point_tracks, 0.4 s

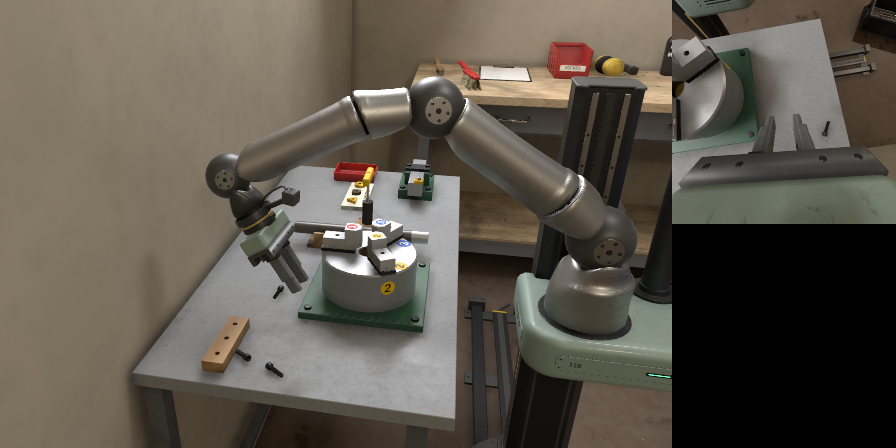R -69 102 1033, 51 82 25, -27 42 -86, 25. Base. Camera 677, 0 -90 -44
0: (260.3, 224.8, 1.004)
1: (300.5, 273.6, 1.053)
2: (292.3, 286.3, 1.014)
base: (0.000, 0.000, 0.000)

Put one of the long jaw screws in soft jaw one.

0: (230.4, 266.2, 1.004)
1: (275.7, 318.3, 1.018)
2: (258.3, 330.7, 0.985)
